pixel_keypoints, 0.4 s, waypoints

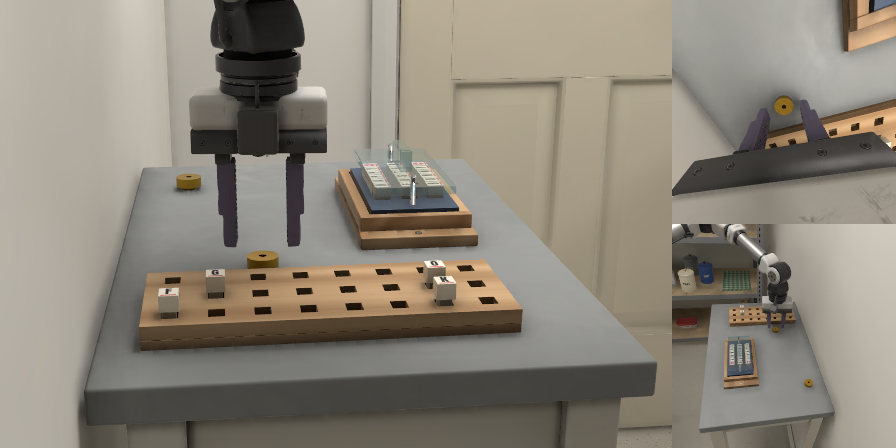R -63 6 890, 0 95 30, 100 -1 3, 42. Base. Camera 1168, 0 -95 -30

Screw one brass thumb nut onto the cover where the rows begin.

R424336507391540506462539506 B500500500
